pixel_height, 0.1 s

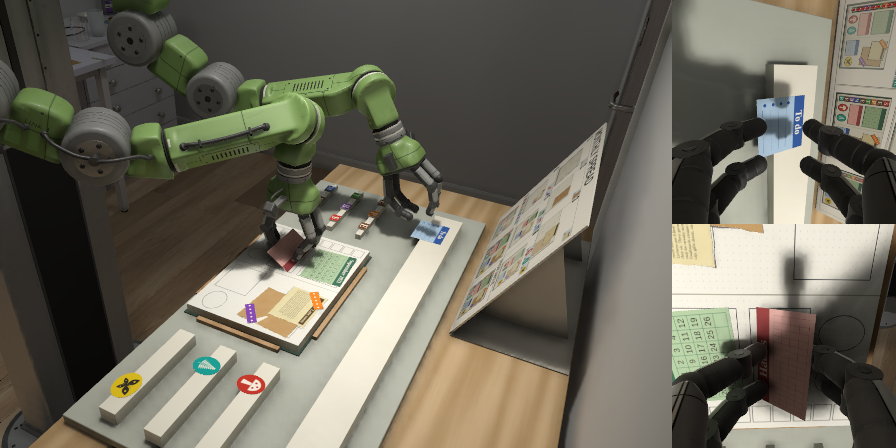R -56 605 882, -3 100 3, -92 -4 40, 19, tips 19 -21 147, 18 14 147, -18 41 147, -18 -23 146. L 196 571 980, 46 86 -22, 78 -51 -37, 29, tips 19 23 146, 18 -23 147, -18 -22 146, -18 23 147. Base. Camera 657, 2 53 85, 100 -5 0

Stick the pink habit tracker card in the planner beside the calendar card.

R289246047500499502512t500500499i500515502m500500500r500508497 L420207086500500500501t500500500i500500500m500500500r500500500 B500500500
